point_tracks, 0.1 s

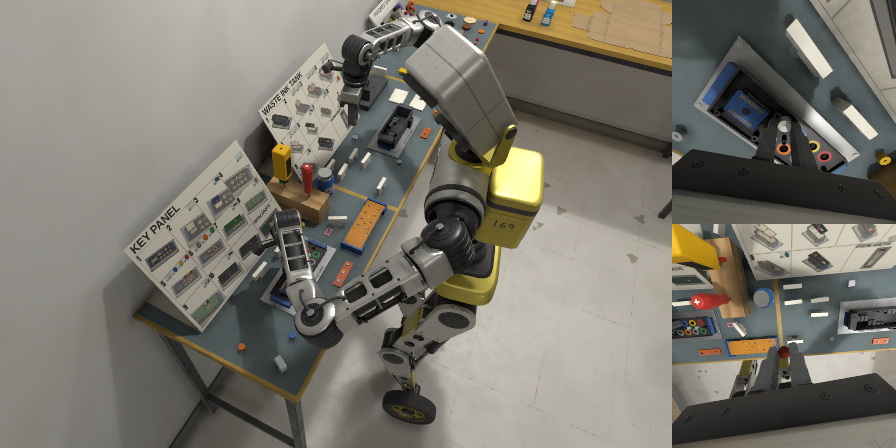R 48 -295 1290, -2 62 79, 30 -75 59, 15. L -118 127 1273, -1 62 78, -7 -78 62, 18. Base. Camera 1960, 2 -62 -78
0: (354.2, 80.5, 1.196)
1: (350.3, 121.3, 1.280)
2: (353.8, 113.6, 1.301)
10: (289.3, 243.3, 1.179)
11: (292.2, 263.2, 1.284)
12: (292.3, 274.9, 1.261)
base: (0.000, 0.000, 0.000)

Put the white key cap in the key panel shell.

0: (352.5, 87.2, 1.196)
1: (348.2, 126.7, 1.281)
2: (351.2, 120.3, 1.299)
10: (288.8, 240.3, 1.165)
11: (291.7, 258.8, 1.275)
12: (291.7, 274.2, 1.243)
